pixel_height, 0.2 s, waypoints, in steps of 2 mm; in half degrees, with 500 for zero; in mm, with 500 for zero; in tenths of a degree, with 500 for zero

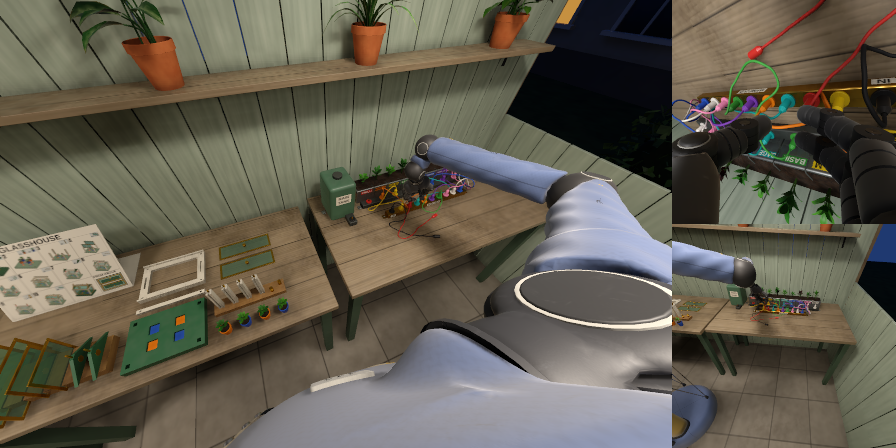R 401 737 840, 37 83 41, -92 39 2, 25, tips 0 -25 177, 15 23 179, -15 23 178. Base. Camera 1735, 0 75 66, 100 0 0

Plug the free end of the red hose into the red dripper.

R423195497525538508500t500501500i500500500m500501500
